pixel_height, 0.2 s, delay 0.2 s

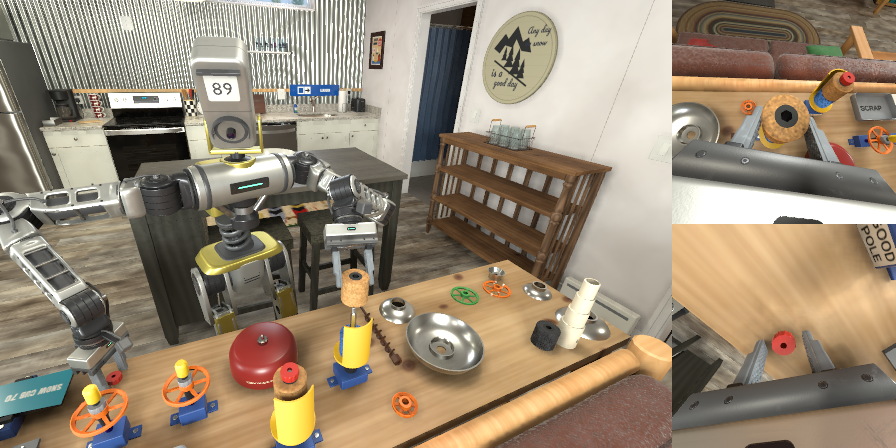R -514 666 501, 0 100 0, -10 0 -99, 50. L 48 401 535, 11 71 -70, -99 0 -15, 55. Base. Camera 685, 1 45 89, 100 -2 0

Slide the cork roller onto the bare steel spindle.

R113376015 L354292258500500500490 B500500500
